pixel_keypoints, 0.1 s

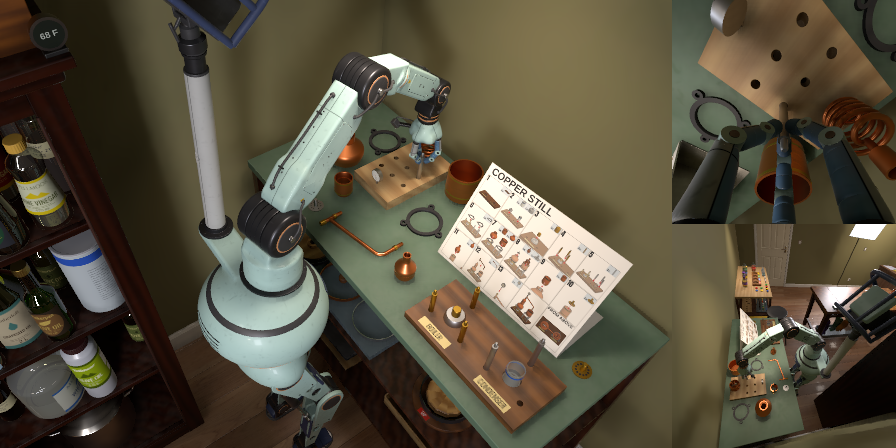R 257 -198 1740, -1 65 76, 71 -53 47, 8, tips 0 -11 146, 9 5 146, -13 7 146. Base. Camera 2157, 0 -66 -75

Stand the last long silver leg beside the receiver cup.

R589350496582400497585395495t500514492i482490488m518489488 B500500500
